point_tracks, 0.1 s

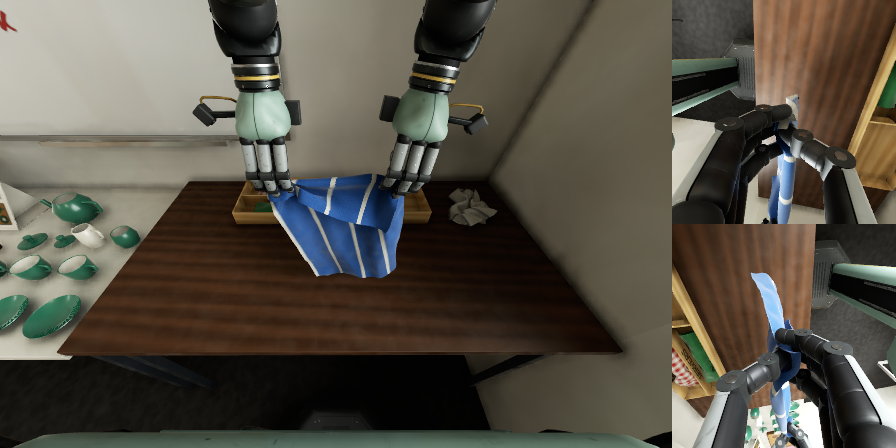R 105 -69 395, -15 78 60, 1 61 -79, 0, tips 0 -2 143, 23 0 143, 0 14 148, -23 0 143. L -105 -71 398, 1 79 61, 0 -61 79, 0, tips 0 4 142, 23 -1 143, 0 -14 148, -23 -3 144. Base. Head 0 46. Camera 615, 0 -69 -72
0: (420.4, 109.8, 0.322)
1: (393.6, 181.3, 0.403)
2: (396.1, 186.7, 0.387)
3: (0.000, -0.002, 0.143)
4: (0.023, 0.000, 0.143)
5: (0.000, 0.014, 0.148)
6: (-0.023, 0.000, 0.143)
10: (262.1, 108.9, 0.325)
11: (277.2, 180.7, 0.406)
12: (274.8, 186.1, 0.390)
13: (0.000, 0.004, 0.142)
14: (0.023, -0.001, 0.143)
15: (0.000, -0.014, 0.148)
16: (-0.023, -0.003, 0.144)
base: (0.000, 0.000, 0.000)
head: (0.000, 0.799)

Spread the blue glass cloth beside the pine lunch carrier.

0: (420.5, 109.8, 0.322)
1: (393.6, 181.3, 0.403)
2: (396.1, 186.6, 0.387)
3: (0.000, 0.008, 0.138)
5: (0.000, -0.001, 0.143)
10: (262.1, 108.9, 0.325)
11: (277.2, 180.7, 0.406)
12: (274.8, 186.0, 0.390)
13: (0.000, -0.005, 0.137)
15: (0.000, -0.001, 0.143)
16: (-0.023, -0.001, 0.143)
